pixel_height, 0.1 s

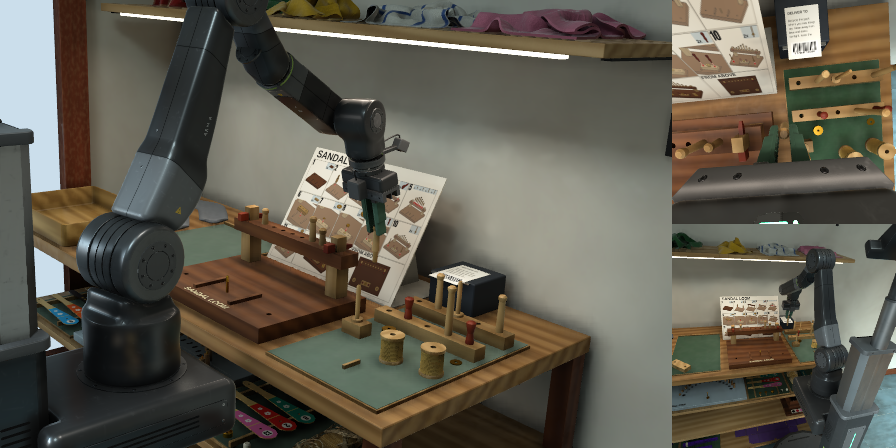R 100 430 1566, 19 97 18, 67 0 -74, 14. Base. Camera 626, 1 26 96, 100 -5 0

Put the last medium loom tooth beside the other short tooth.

R360205230500500500486 B500500500
